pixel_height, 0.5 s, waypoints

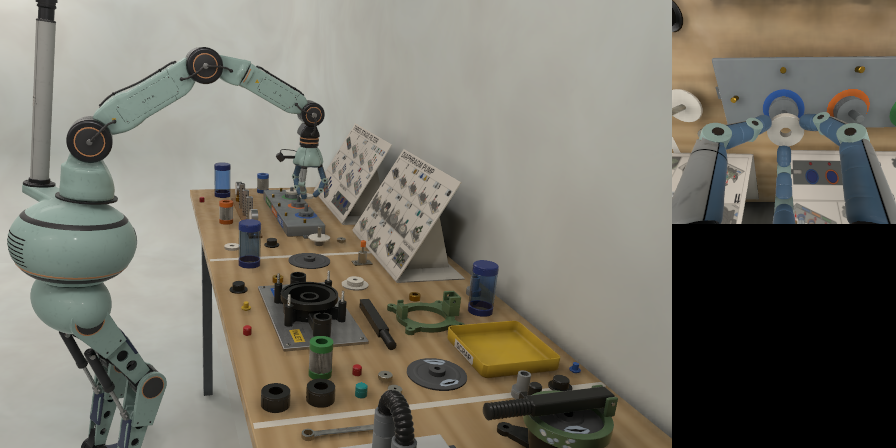R -66 532 2002, -1 100 -1, 25 1 97, 38, tips 0 -25 146, 24 15 147, -24 14 146. Base. Camera 641, 2 30 95, 100 -5 0

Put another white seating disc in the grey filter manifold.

R306197093501500499485t500504499i493496497m508497497 B500500500
